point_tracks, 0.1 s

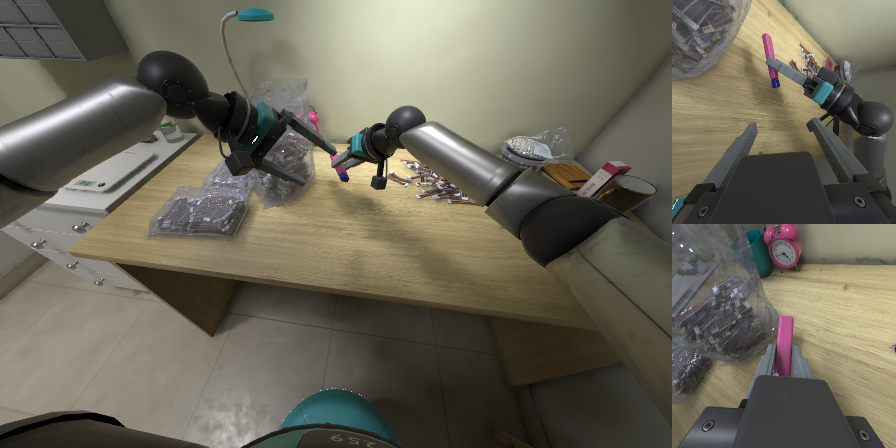R 13 -156 591, -47 5 88, 88 8 47, 23. L -43 -113 433, 65 22 73, 71 -53 -47, 80. Camera 426, 0 -68 -73
0: (367.0, 148.3, 0.486)
1: (332.6, 162.3, 0.581)
2: (346.8, 165.5, 0.602)
10: (256.8, 132.8, 0.346)
11: (330.8, 146.6, 0.410)
12: (296.5, 180.5, 0.457)

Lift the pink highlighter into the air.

0: (372.4, 150.9, 0.466)
1: (337.5, 162.9, 0.563)
2: (343.9, 165.7, 0.573)
